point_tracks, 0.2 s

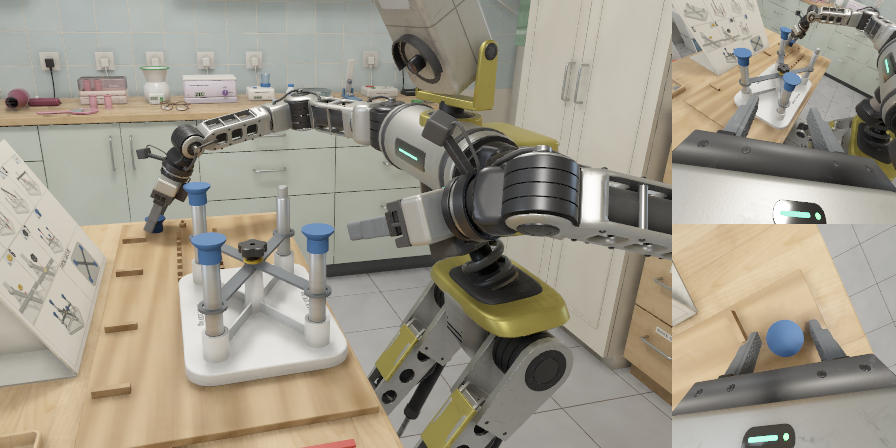R -421 -8 1327, -46 83 31, -3 -36 93, 68. L 55 -1 663, -58 12 80, 78 -21 60, 68. Base. Camera 507, 2 -94 -35
0: (172.7, 175.1, 1.290)
1: (148.0, 226.5, 1.286)
2: (158.3, 213.1, 1.368)
10: (461.6, 207.5, 0.567)
11: (409.0, 214.3, 0.689)
12: (353.9, 230.3, 0.637)
base: (0.000, 0.000, 0.000)

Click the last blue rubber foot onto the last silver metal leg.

0: (172.7, 175.0, 1.291)
1: (149.8, 224.2, 1.299)
2: (156.8, 215.1, 1.355)
10: (461.5, 207.5, 0.567)
11: (409.0, 214.4, 0.689)
12: (353.8, 230.3, 0.637)
